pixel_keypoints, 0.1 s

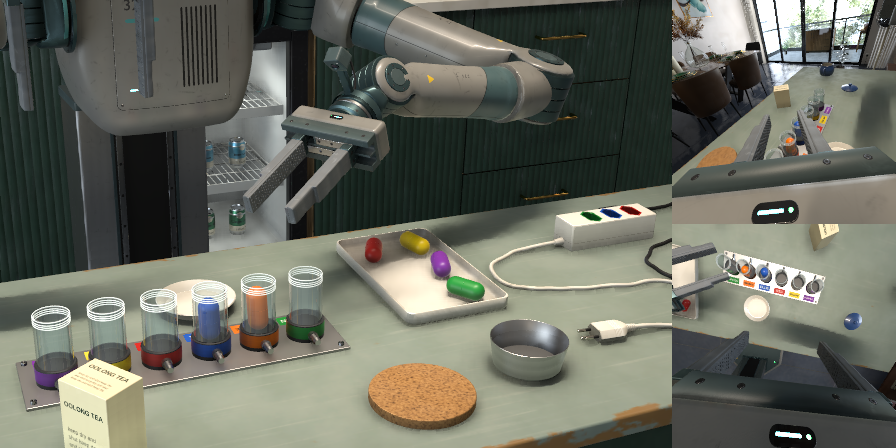R -289 -154 1163, -2 92 39, -89 16 -43, 128. L -73 -23 1180, -51 61 -60, -84 -22 49, 50. Camera 606, 2 -92 -38

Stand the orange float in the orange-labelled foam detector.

R244149500 L493372501417447501465466501
